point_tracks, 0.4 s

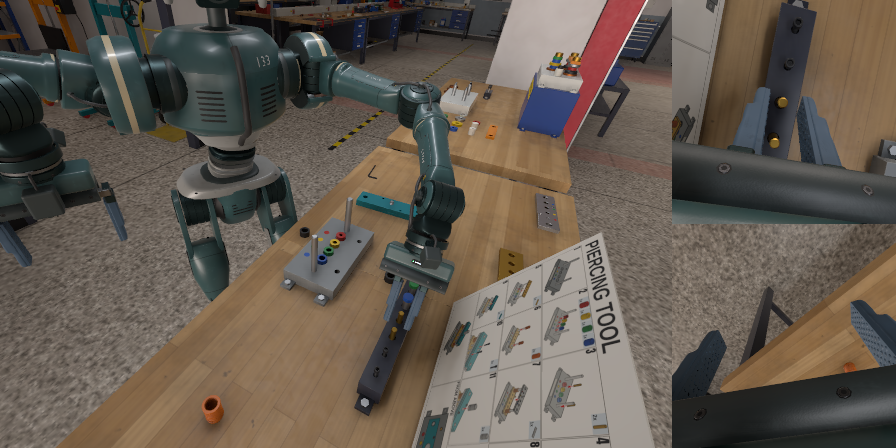R -393 29 488, -7 79 61, 84 -28 47, 110. L 109 161 559, -28 94 17, -88 -33 33, 26. Base. Camera 549, 6 -79 -61
0: (35.0, 171.6, 0.415)
1: (18.6, 256.5, 0.458)
2: (123.5, 229.5, 0.519)
10: (420.9, 251.8, 0.538)
11: (385.6, 310.8, 0.566)
12: (410.8, 322.0, 0.551)
base: (0.000, 0.000, 0.000)

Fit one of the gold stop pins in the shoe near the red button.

0: (34.7, 171.4, 0.415)
1: (18.2, 256.4, 0.458)
2: (123.2, 229.4, 0.518)
10: (418.0, 258.5, 0.548)
11: (383.5, 316.1, 0.576)
12: (408.1, 327.2, 0.561)
